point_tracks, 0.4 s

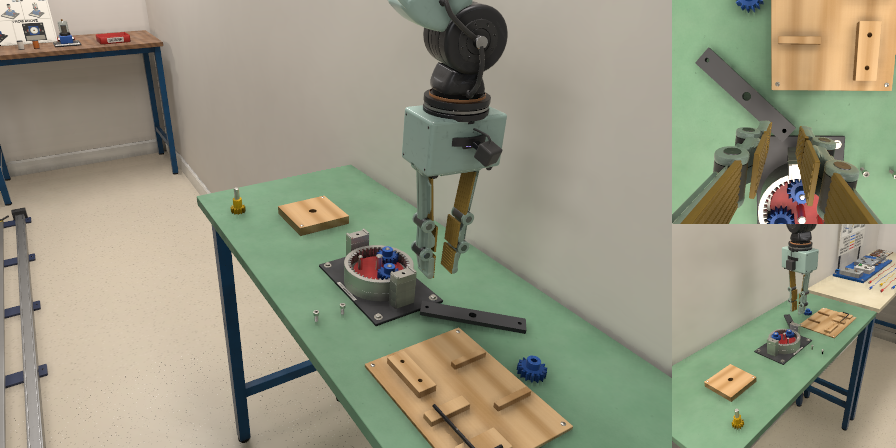R 163 54 863, -1 88 47, -93 16 -32, 30. Base. Camera 575, 0 -88 -47
0: (445.6, 188.3, 0.806)
1: (451.4, 254.4, 0.871)
2: (424.0, 260.2, 0.855)
base: (0.000, 0.000, 0.000)

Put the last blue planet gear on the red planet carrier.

0: (504.5, 215.5, 0.745)
1: (507.2, 284.0, 0.811)
2: (477.0, 291.4, 0.794)
